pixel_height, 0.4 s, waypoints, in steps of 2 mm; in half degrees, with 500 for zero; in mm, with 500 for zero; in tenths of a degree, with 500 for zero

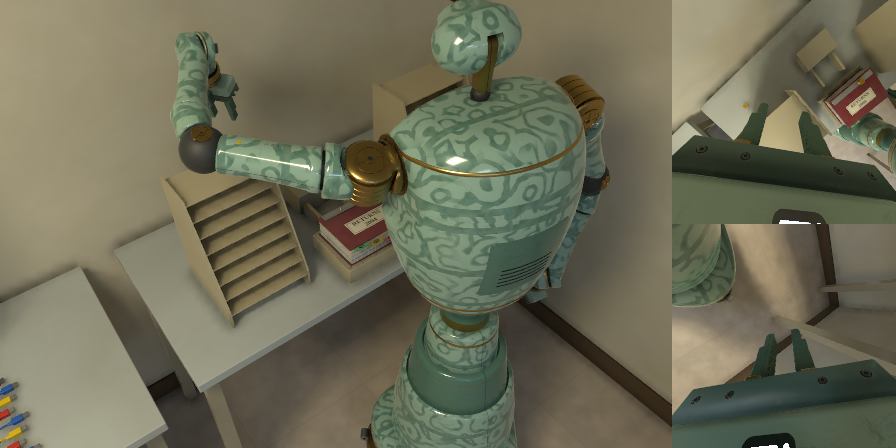R 453 1450 1211, -22 85 47, -35 -52 78, 22. L -327 817 1280, 8 96 28, 95 2 -32, 44. Base. Camera 2041, -4 69 73, 100 6 0

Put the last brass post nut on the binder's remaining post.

R513288296 L222112612 B499591435
